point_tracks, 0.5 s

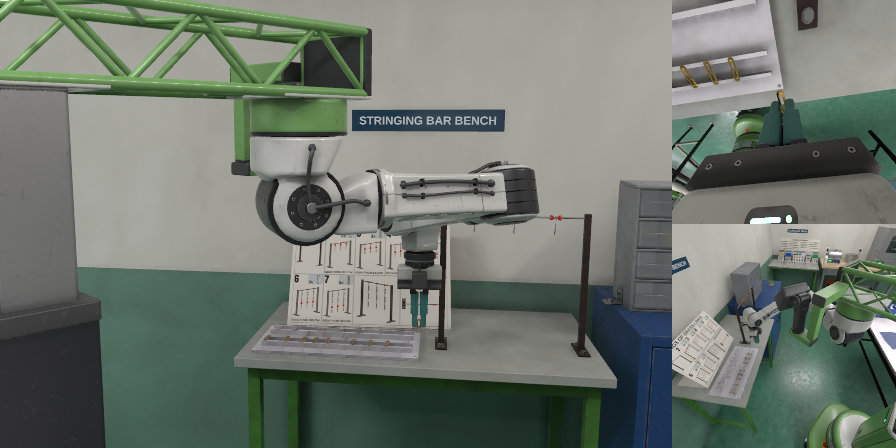R 182 212 1488, 0 100 9, 99 1 -12, 7. Base. Camera 1337, 0 -99 -14
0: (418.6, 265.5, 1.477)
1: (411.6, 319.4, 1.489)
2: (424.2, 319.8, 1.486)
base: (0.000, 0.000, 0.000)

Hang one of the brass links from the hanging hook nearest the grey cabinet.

0: (441.6, 262.7, 1.387)
1: (435.3, 311.1, 1.443)
2: (444.8, 311.4, 1.441)
